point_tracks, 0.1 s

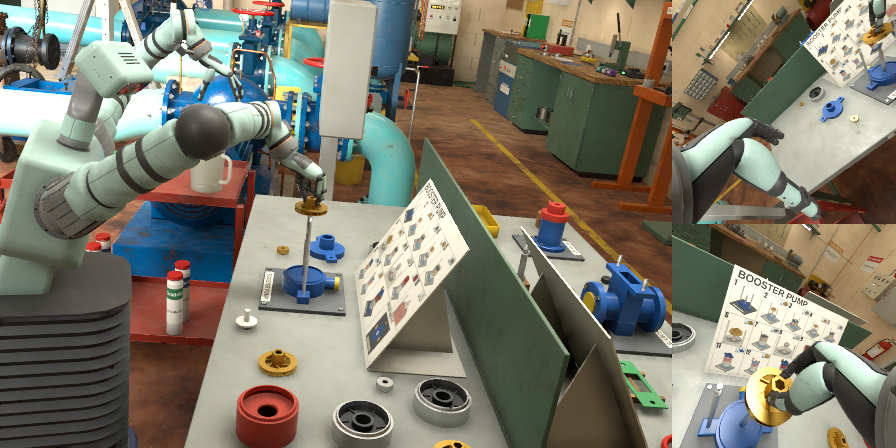R -53 -54 1418, 3 82 57, 88 25 -41, 8, tips 12 25 104, 13 53 105, 5 38 53. L -305 -328 1703, -10 93 35, -99 -4 -16, 81, tips 13 10 103, 18 -89 104, 3 -90 105. Base. Camera 690, 10 -93 -36
0: (307.8, 149.6, 1.350)
1: (305.4, 196.8, 1.424)
2: (316.4, 199.7, 1.413)
3: (0.012, 0.025, 0.104)
4: (0.013, 0.053, 0.105)
5: (0.005, 0.038, 0.053)
10: (220.2, 51.0, 1.661)
11: (198.9, 96.4, 1.695)
12: (237.9, 99.3, 1.711)
13: (0.013, 0.010, 0.103)
14: (0.018, -0.089, 0.104)
15: (0.003, -0.090, 0.105)
base: (0.000, 0.000, 0.000)

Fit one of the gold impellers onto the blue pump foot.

0: (306.0, 167.2, 1.364)
1: (305.3, 213.4, 1.437)
2: (313.1, 215.7, 1.429)
3: (0.014, 0.043, 0.099)
4: (0.015, 0.037, 0.099)
10: (220.1, 51.0, 1.660)
11: (198.9, 96.4, 1.695)
12: (237.9, 99.3, 1.711)
